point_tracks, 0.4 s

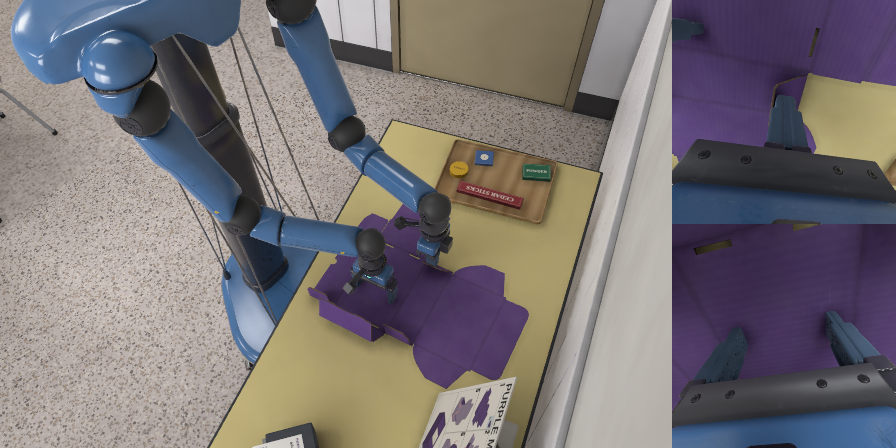R 106 177 1606, 11 58 81, -85 -38 38, 94. L 256 94 1575, 10 59 80, 52 -72 46, 0. Base. Camera 2189, -11 -58 -81
0: (371.7, 265.5, 1.509)
1: (392.9, 297.5, 1.585)
2: (356.3, 280.0, 1.628)
10: (432.8, 232.6, 1.479)
11: (433.3, 255.8, 1.580)
12: (429.9, 261.4, 1.570)
base: (0.000, 0.000, 0.000)

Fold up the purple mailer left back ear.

0: (371.6, 268.5, 1.522)
1: (392.7, 300.0, 1.597)
2: (356.4, 282.5, 1.641)
10: (430.0, 246.8, 1.498)
11: (430.2, 269.9, 1.598)
12: (426.9, 275.4, 1.588)
